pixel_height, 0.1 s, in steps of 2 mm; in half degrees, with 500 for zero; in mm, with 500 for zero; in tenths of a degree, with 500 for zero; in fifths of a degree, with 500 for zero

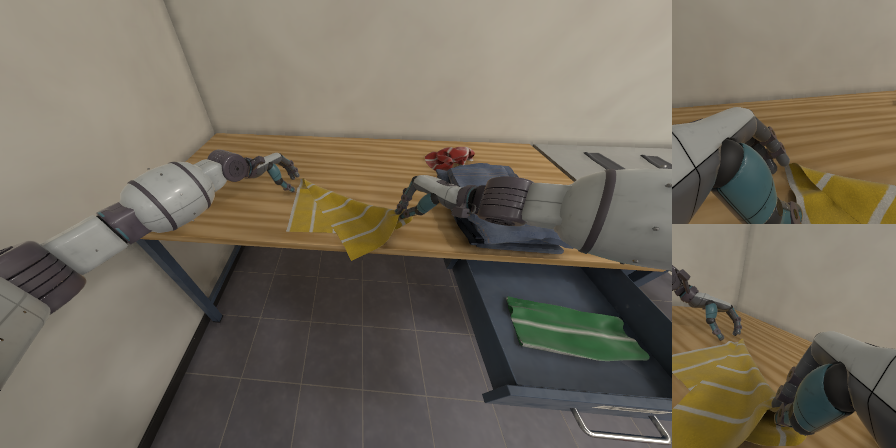R 193 432 488, -42 88 21, -28 -35 90, 0, tips 18 48 154, 30 60 154, 6 64 154. L -166 488 719, 56 82 13, -6 19 -98, 51, tips 22 -22 153, 30 -94 154, 6 -93 154. Base. Head 5 45. Camera 1327, 0 71 71, 100 0 0

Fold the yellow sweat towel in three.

R401209447t507534486i498481492m501491496 L288178427500498503501t500500500i500500500m500500500 B500500500
